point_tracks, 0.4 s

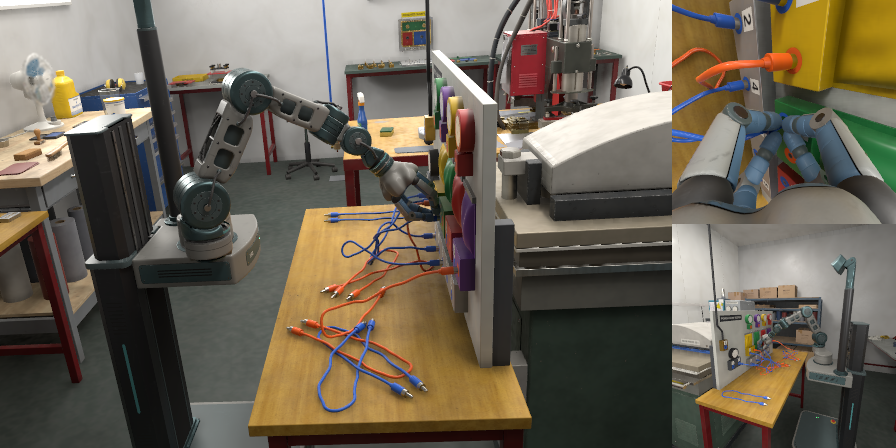R 239 -32 1536, 74 64 21, 44 -22 -87, 10, tips 0 -17 155, 10 0 155, 0 12 155, -17 0 155. Base. Camera 1522, -7 -93 -36
0: (396.5, 178.4, 1.511)
1: (427.6, 211.4, 1.549)
2: (434.5, 208.5, 1.523)
3: (0.000, -0.017, 0.155)
4: (0.010, 0.000, 0.155)
5: (0.000, 0.012, 0.155)
6: (-0.017, 0.000, 0.155)
base: (0.000, 0.000, 0.000)

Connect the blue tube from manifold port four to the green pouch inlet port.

0: (396.4, 178.6, 1.512)
1: (425.1, 212.7, 1.559)
2: (437.0, 207.8, 1.514)
3: (0.000, -0.025, 0.158)
4: (0.026, 0.000, 0.158)
5: (0.000, 0.026, 0.158)
6: (-0.026, 0.000, 0.159)
